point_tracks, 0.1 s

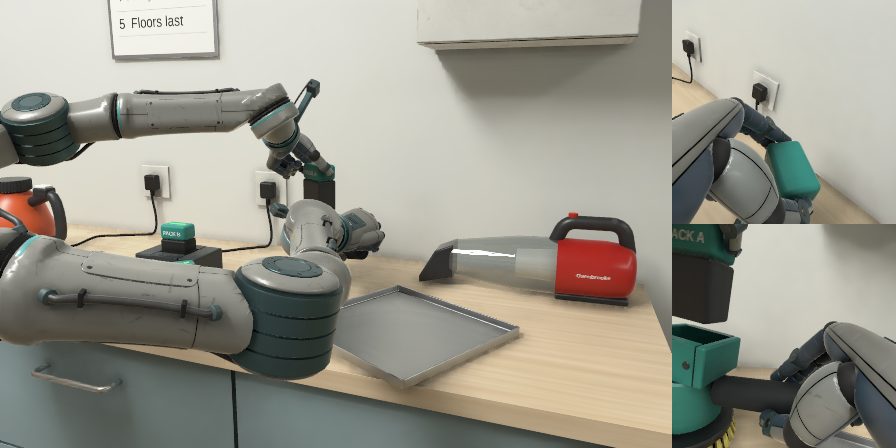R 29 43 1028, 1 54 84, 71 -60 38, 27, tips 15 23 122, 23 64 123, 6 66 123, -8 29 64, -17 31 56. L -36 -105 1084, 63 53 56, 57 17 -80, 54, tips 15 -13 122, 23 -83 124, 7 -82 123, -8 -28 64, -17 -31 56. Camera 359, 0 -98 -22
0: (351.9, 209.6, 0.927)
1: (341.9, 254.6, 1.019)
2: (360.0, 238.8, 1.037)
3: (0.015, 0.023, 0.122)
4: (0.023, 0.064, 0.123)
5: (0.006, 0.066, 0.123)
6: (-0.008, 0.029, 0.064)
7: (-0.017, 0.031, 0.056)
10: (272.9, 129.3, 1.017)
11: (327.0, 170.3, 1.055)
12: (306.1, 166.8, 1.114)
13: (0.015, -0.013, 0.122)
14: (0.023, -0.083, 0.124)
15: (0.007, -0.082, 0.123)
16: (-0.008, -0.028, 0.064)
17: (-0.017, -0.031, 0.056)

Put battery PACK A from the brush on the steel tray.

0: (351.2, 210.2, 0.928)
1: (339.8, 256.5, 1.019)
2: (361.0, 238.0, 1.039)
3: (0.015, 0.019, 0.121)
4: (0.023, 0.071, 0.123)
5: (0.006, 0.071, 0.122)
6: (-0.008, 0.028, 0.064)
7: (-0.017, 0.031, 0.057)
10: (272.6, 129.0, 1.017)
11: (324.6, 169.6, 1.061)
12: (307.9, 166.9, 1.108)
13: (0.017, -0.044, 0.114)
14: (0.022, -0.073, 0.124)
15: (0.006, -0.063, 0.118)
16: (-0.008, -0.028, 0.063)
17: (-0.017, -0.031, 0.057)
